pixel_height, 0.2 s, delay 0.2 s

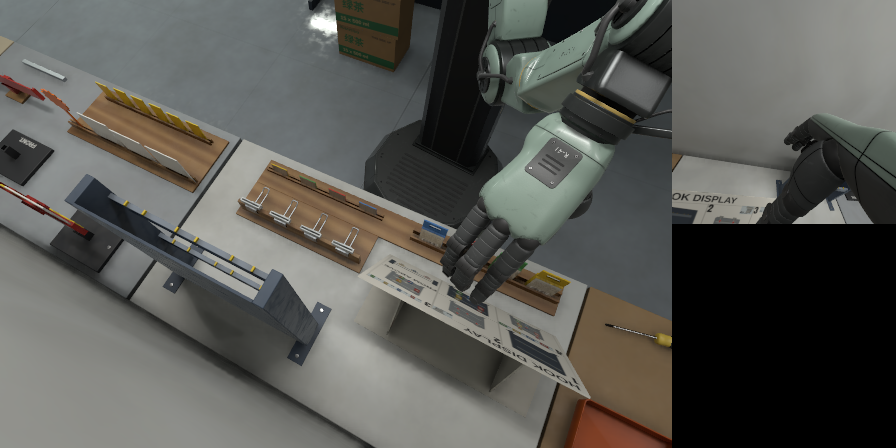R 173 485 163, -2 99 -16, -78 -11 -62, 115, tips 19 -13 148, 27 125 149, 5 126 150, -16 126 145. Base. Camera 997, -8 91 40, 100 8 0

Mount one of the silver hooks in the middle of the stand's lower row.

B488500503
